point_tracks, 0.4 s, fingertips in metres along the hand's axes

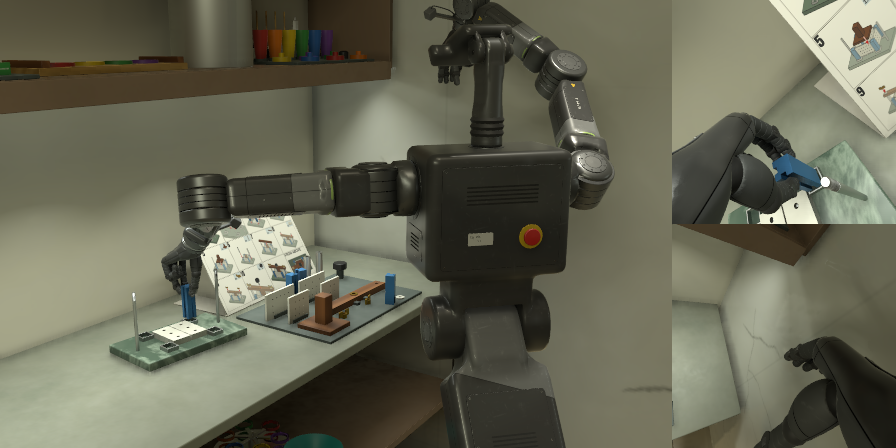R 305 -387 2020, 1 97 24, -18 -23 96, 96, tips 15 -12 123, 21 106 124, 4 106 125, -13 107 122, -28 104 102. L -360 160 1826, 1 97 24, 74 15 -66, 18, tips 15 -31 124, 24 -64 125, 6 -65 125, -10 -42 56, -22 -42 51. Base. Camera 1515, -1 -97 -24
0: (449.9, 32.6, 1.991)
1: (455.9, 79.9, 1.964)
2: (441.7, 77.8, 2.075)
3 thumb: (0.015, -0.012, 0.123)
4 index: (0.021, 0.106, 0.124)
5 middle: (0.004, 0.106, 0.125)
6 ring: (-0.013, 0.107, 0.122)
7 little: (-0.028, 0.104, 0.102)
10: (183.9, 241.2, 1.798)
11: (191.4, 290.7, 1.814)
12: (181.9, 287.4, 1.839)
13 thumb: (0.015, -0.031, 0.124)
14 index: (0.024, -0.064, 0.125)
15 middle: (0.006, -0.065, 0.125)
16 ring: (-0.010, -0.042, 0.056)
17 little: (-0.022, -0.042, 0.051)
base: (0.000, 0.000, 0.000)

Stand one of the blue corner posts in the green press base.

0: (449.8, 32.6, 1.991)
1: (455.8, 79.9, 1.964)
2: (441.6, 77.8, 2.075)
10: (184.7, 243.7, 1.795)
11: (189.6, 292.1, 1.819)
12: (183.5, 289.9, 1.834)
13 thumb: (0.017, -0.049, 0.117)
14 index: (0.022, -0.054, 0.122)
15 middle: (0.006, -0.056, 0.121)
